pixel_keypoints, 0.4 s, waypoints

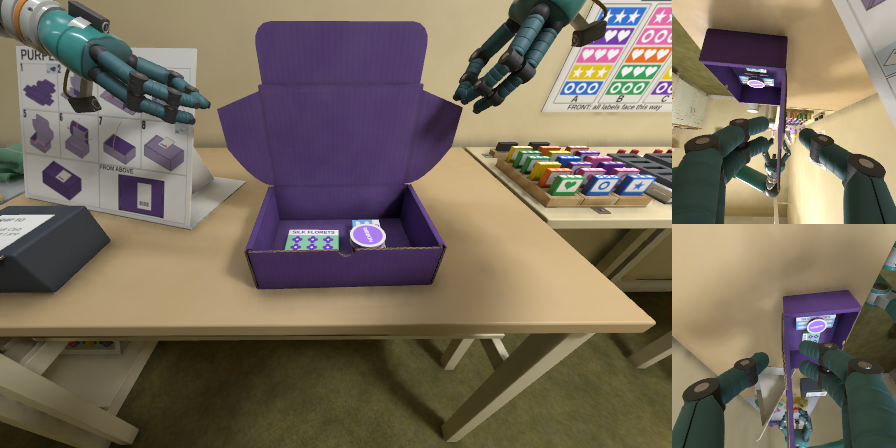R 189 -184 341, -50 68 54, -2 61 -79, 30, tips 0 -24 146, 12 23 147, -12 23 147. L -201 -167 339, 85 39 37, -7 -60 80, 30, tips 0 24 146, 12 -23 146, -12 -23 146. Base. Head 0 38. Camera 1045, 0 -79 -62

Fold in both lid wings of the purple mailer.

R718151496627297492641308503t500500500i500500500m500500500 L263244519372320520357333513t500500500i500500500m500500500 B500500500
